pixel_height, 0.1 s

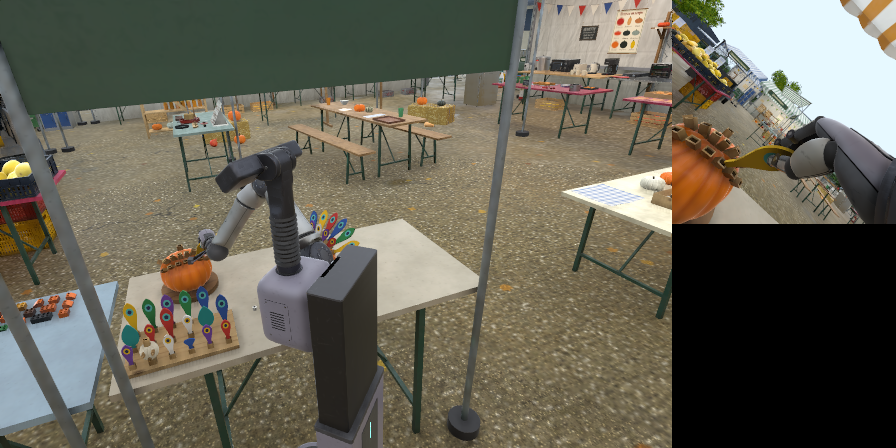R -531 678 1284, -39 72 58, -30 -69 66, 0, tips 15 34 104, 22 45 106, 3 45 104, -9 36 47. Base. Camera 936, -2 43 90, 100 5 0

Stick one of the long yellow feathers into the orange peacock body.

R202244258497506508500t505533481i493480490m501488493r500500500 B500500500
